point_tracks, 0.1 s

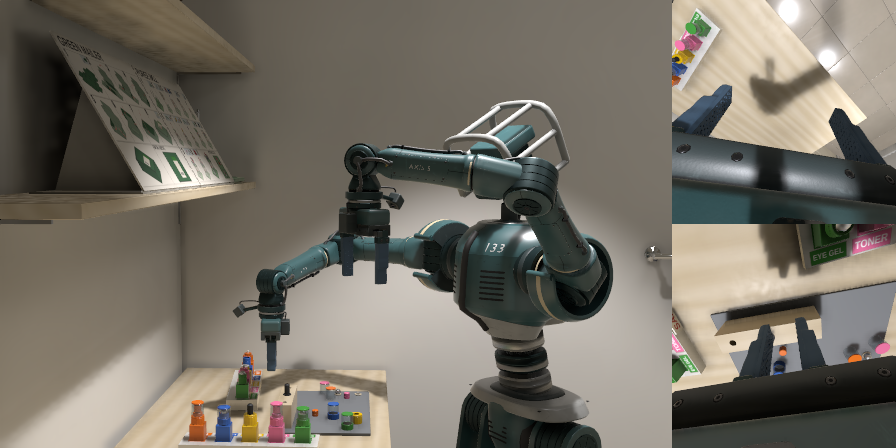R -161 351 1957, 0 100 9, -2 -9 100, 27. L 51 91 1445, 0 100 7, 48 7 -88, 110. Base. Camera 1485, 0 -100 -7
0: (270.6, 315.9, 1.946)
1: (270.3, 365.7, 1.934)
2: (271.4, 360.7, 1.980)
10: (362.9, 207.6, 1.436)
11: (381.2, 276.8, 1.388)
12: (345.5, 268.3, 1.502)
base: (0.000, 0.000, 0.000)

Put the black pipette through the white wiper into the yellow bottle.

0: (280.7, 319.8, 1.924)
1: (280.6, 370.1, 1.910)
2: (281.5, 365.1, 1.957)
10: (363.0, 207.7, 1.436)
11: (381.3, 276.9, 1.388)
12: (345.5, 268.5, 1.502)
